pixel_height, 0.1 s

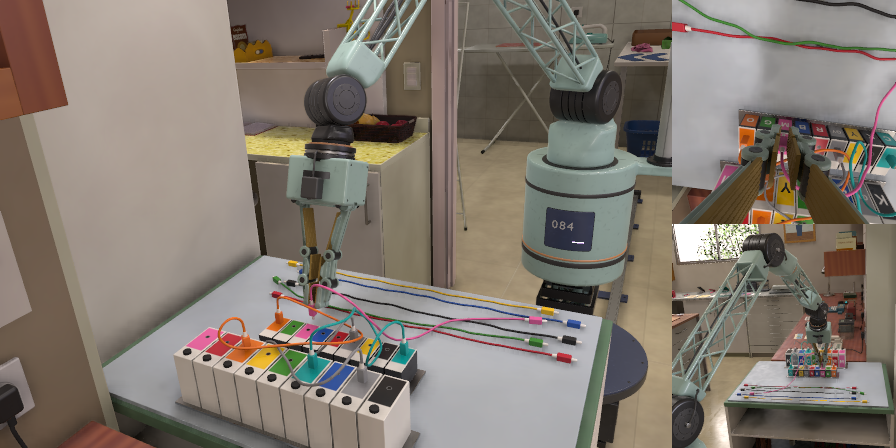R -69 489 884, -16 94 -30, 88 0 -48, 10. Base. Camera 597, -3 38 93, 100 7 0

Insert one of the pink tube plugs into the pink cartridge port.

R314298102500500500490 B500500500
